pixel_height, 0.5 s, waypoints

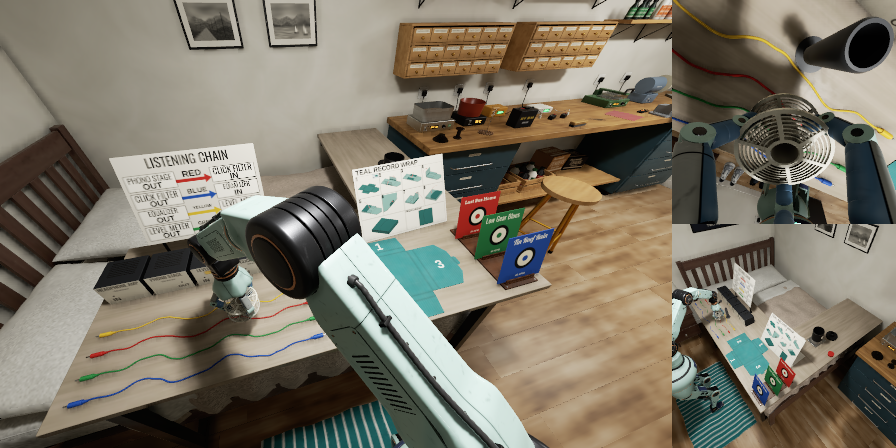R -271 634 368, 1 100 -1, 95 -1 30, 52, tips 0 -38 145, 27 16 144, -28 16 144. Base. Camera 719, 0 66 75, 100 0 0

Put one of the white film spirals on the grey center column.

R234281156501570500485t500508499i488494497m512494497
